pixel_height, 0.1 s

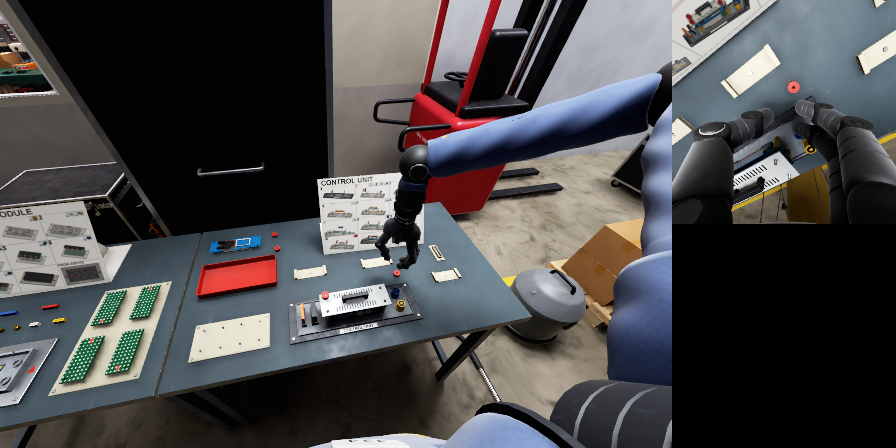R 197 662 531, 0 100 0, 89 0 -46, 26, tips 0 -25 177, 15 24 178, -15 24 178. Base. Head -12 43. Camera 777, 0 68 73, 100 0 0

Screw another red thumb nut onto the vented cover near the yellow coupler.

R398259093501471500501t500500500i500501500m500501500 B500500500 E499500
